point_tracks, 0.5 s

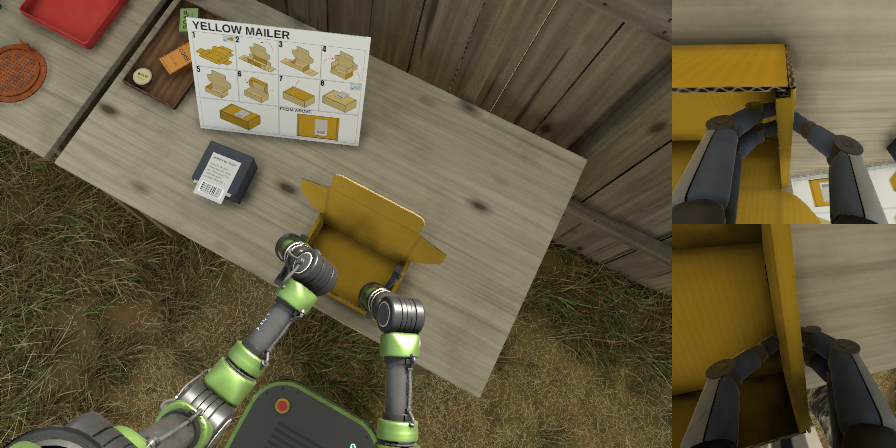R 122 186 1299, 25 18 95, 84 45 -30, 6, tips 0 -13 144, 12 10 145, -12 11 145. L -77 62 1318, 11 2 99, -82 -56 10, 4, tips 0 11 143, 12 -11 144, -12 -9 144. Base. Camera 2179, 0 -27 -96
0: (377.3, 298.9, 1.185)
1: (381.2, 298.4, 1.303)
2: (390.7, 303.9, 1.295)
3: (0.000, -0.013, 0.144)
4: (0.012, 0.010, 0.145)
5: (-0.012, 0.011, 0.145)
10: (294.0, 250.2, 1.198)
11: (299.2, 246.0, 1.319)
12: (307.3, 251.6, 1.316)
13: (0.000, 0.011, 0.143)
14: (0.012, -0.011, 0.144)
15: (-0.012, -0.009, 0.144)
base: (0.000, 0.000, 0.000)

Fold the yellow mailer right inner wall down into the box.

0: (377.3, 299.1, 1.186)
1: (377.0, 296.1, 1.308)
2: (395.0, 306.4, 1.293)
3: (0.000, -0.024, 0.146)
4: (0.012, 0.023, 0.146)
5: (-0.012, 0.024, 0.146)
10: (294.3, 250.4, 1.198)
11: (300.1, 246.6, 1.319)
12: (307.0, 251.4, 1.317)
13: (0.000, -0.007, 0.134)
14: (0.012, 0.002, 0.139)
15: (-0.012, 0.003, 0.139)
